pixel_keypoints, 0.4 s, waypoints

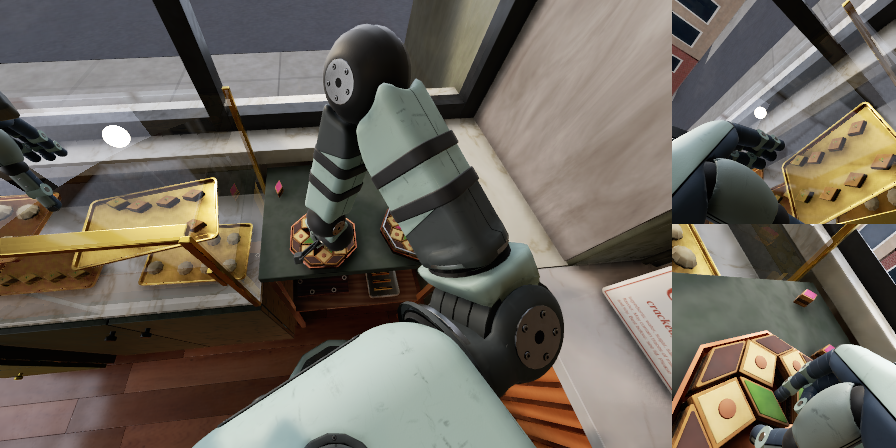R -59 42 676, -4 53 84, -40 -78 47, 14, tips 12 20 104, 12 58 105, 5 36 62, -8 34 55. L -353 -61 299, 0 53 85, 50 74 -46, 81, tips 13 10 103, 18 -89 104, 3 -89 105, -11 -90 102. Base. Head -30 58. Camera 615, 0 -53 -85

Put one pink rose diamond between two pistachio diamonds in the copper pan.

R475463476479512477474493483t500496500i500504500m500500500r500500500 L106272500216467500219389500 B500499500 E500497
